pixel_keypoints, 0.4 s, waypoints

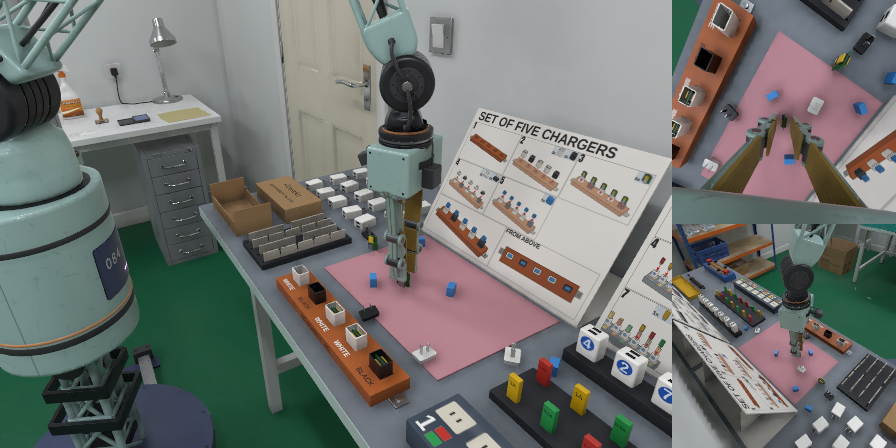R 127 75 916, 5 89 45, 61 -38 69, 28. Base. Camera 536, -5 -89 -45

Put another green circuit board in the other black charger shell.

R567472500562561511568554490 B500500500
